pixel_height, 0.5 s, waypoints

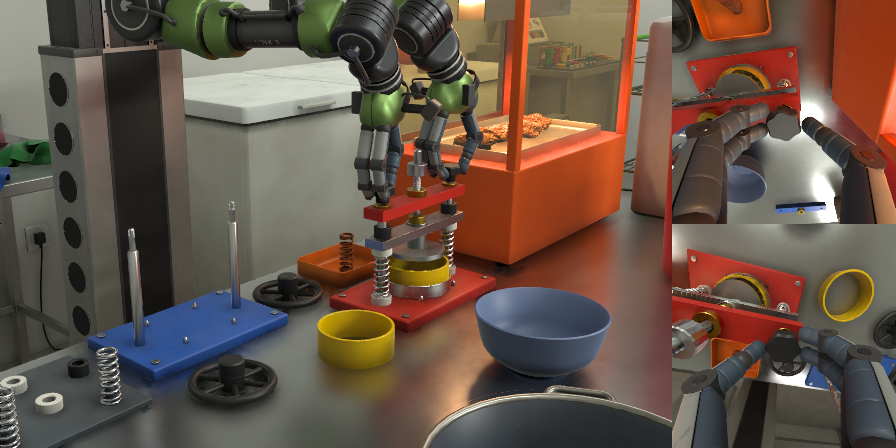R 65 290 1148, 0 100 -1, -40 -1 -91, 33, tips 0 -27 145, 12 23 146, -12 23 146. L 179 293 1276, 0 100 -1, 81 0 59, 33, tips 0 27 145, 12 -23 147, -12 -23 146. Base. Camera 488, 0 29 96, 100 0 0

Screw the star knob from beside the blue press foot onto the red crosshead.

R382184199501503500480t500515495i500489497m500488497 L449165197501504500480t500486496i500512497m500510497 B500500500
